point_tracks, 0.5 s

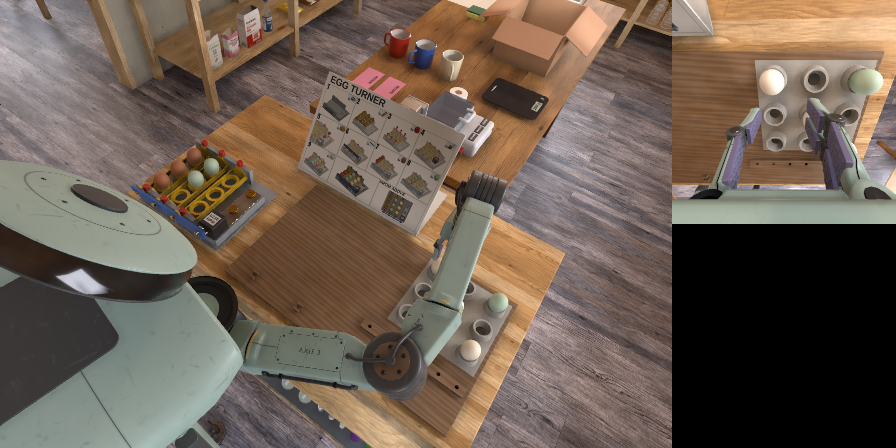R 266 87 1022, -5 60 80, 80 51 -33, 57. Base. Camera 985, 4 -60 -80
0: (463.9, 230.1, 0.926)
1: (434.9, 251.7, 1.034)
2: (464.0, 269.3, 1.009)
base: (0.000, 0.000, 0.000)

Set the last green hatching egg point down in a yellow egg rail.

0: (517.7, 254.3, 0.911)
1: (483.0, 273.7, 1.020)
2: (513.7, 292.2, 0.993)
